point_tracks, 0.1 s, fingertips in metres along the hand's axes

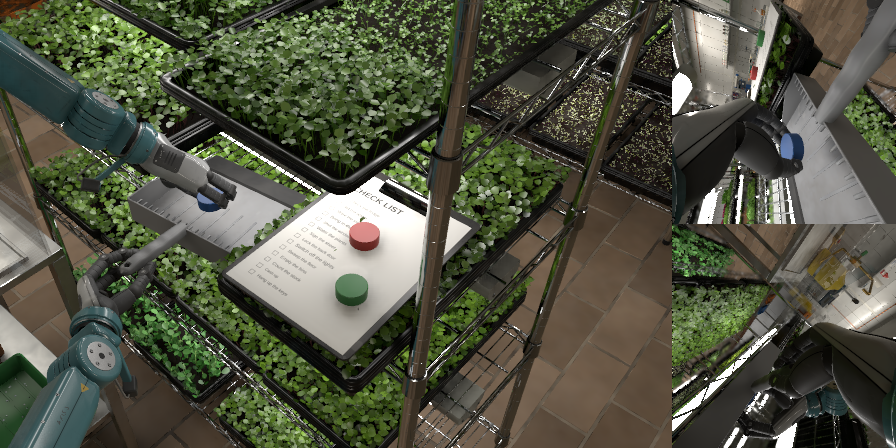R -295 62 1048, 54 -52 66, -84 -29 46, 12, tips 16 32 124, 21 56 124, 4 63 125. L -204 -44 1131, 29 36 89, -90 -23 38, 36, tips 15 -20 124, 21 -71 125, 4 -71 125. Camera 812, 0 -72 -69
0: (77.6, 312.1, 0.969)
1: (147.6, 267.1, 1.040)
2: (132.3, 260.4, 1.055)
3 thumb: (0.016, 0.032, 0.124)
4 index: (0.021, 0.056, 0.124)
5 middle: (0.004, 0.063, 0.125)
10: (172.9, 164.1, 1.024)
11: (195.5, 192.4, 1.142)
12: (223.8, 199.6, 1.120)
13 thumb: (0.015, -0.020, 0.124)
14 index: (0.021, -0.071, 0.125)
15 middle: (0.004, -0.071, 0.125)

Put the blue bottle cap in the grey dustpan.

0: (77.7, 312.1, 0.968)
1: (144.7, 265.9, 1.043)
2: (135.2, 261.7, 1.052)
3 thumb: (0.019, 0.046, 0.119)
4 index: (0.021, 0.053, 0.123)
5 middle: (0.005, 0.051, 0.120)
10: (170.4, 175.3, 1.047)
11: (196.2, 200.5, 1.163)
12: (216.2, 206.6, 1.147)
13 thumb: (0.015, -0.031, 0.123)
14 index: (0.021, -0.064, 0.123)
15 middle: (0.004, -0.067, 0.123)
